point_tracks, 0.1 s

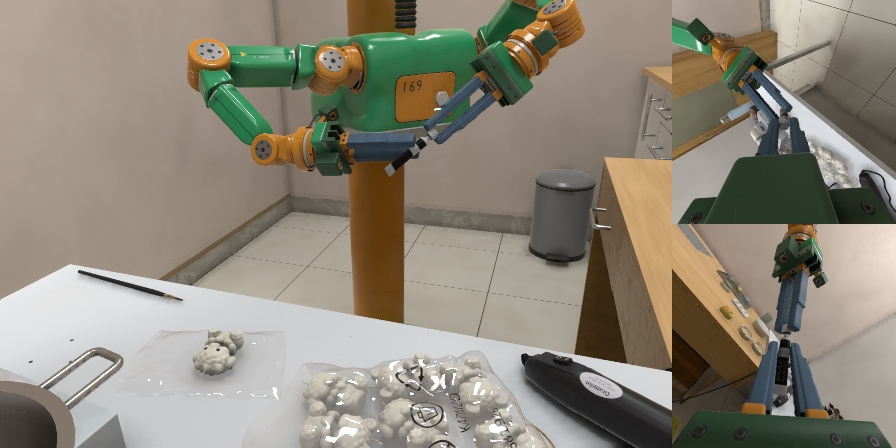R 104 -110 705, 91 4 -42, -34 -51 -79, 15. L 144 -133 699, -76 65 1, 65 75 17, 13. Camera 1039, -5 -93 -37
0: (331.6, 147.7, 0.756)
1: (410.6, 153.1, 0.719)
2: (404.9, 137.5, 0.692)
10: (501.5, 72.7, 0.698)
11: (444.0, 137.7, 0.702)
12: (429.6, 119.4, 0.696)

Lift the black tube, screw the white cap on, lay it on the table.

0: (331.6, 147.6, 0.756)
1: (410.3, 152.4, 0.718)
2: (405.2, 138.3, 0.693)
10: (499.8, 73.8, 0.698)
11: (441.8, 138.0, 0.702)
12: (428.5, 121.1, 0.697)
